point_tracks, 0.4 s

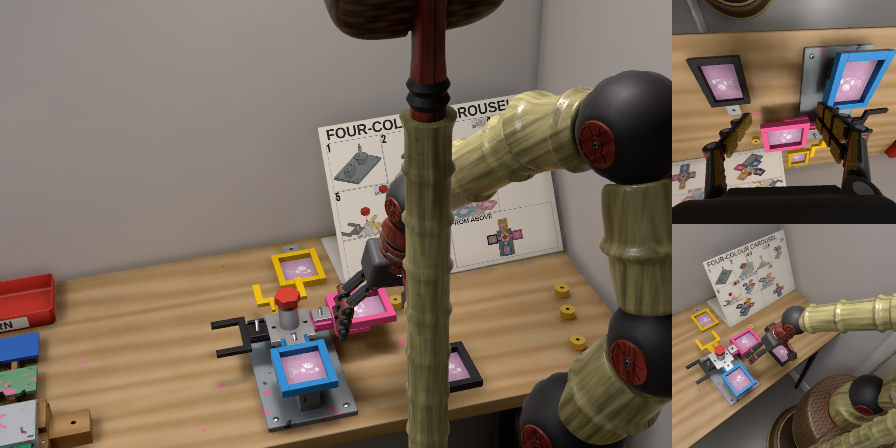R 65 151 1510, -15 66 74, -96 6 -26, 102. Camera 1059, -5 -84 -54
0: (392.2, 273.0, 1.421)
1: (414.4, 317.6, 1.525)
2: (338.6, 324.6, 1.494)

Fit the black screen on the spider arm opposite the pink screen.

0: (426.4, 273.0, 1.471)
1: (458.9, 323.0, 1.558)
2: (384.7, 336.1, 1.536)
